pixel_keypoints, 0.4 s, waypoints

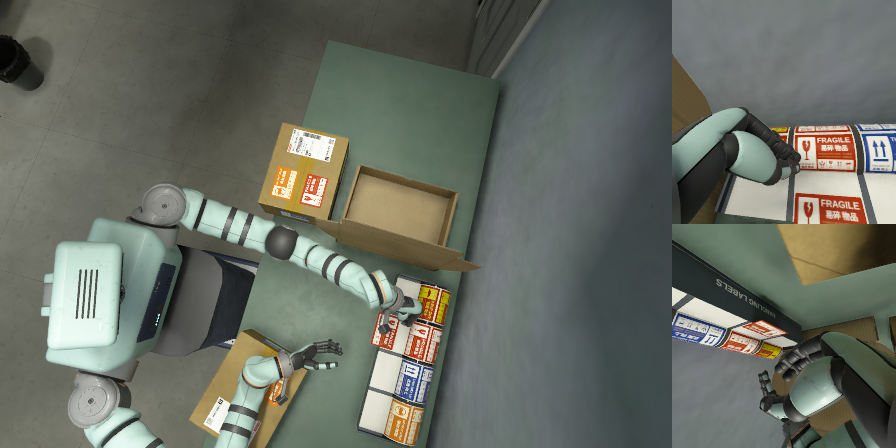R 0 342 1035, 96 2 -28, 26 -46 85, 30, tips 12 18 104, 18 60 105, 4 60 105. L 188 258 1065, 1 67 74, -97 19 -16, 0, tips 12 -33 104, 18 -40 105, 3 -41 105. Base. Camera 1270, -1 -20 -98

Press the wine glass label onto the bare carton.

R479643556520664571521657575t500499500i500500500m501501500 L571584550566628539571623543t501496498i500499500m500499500 B500500500
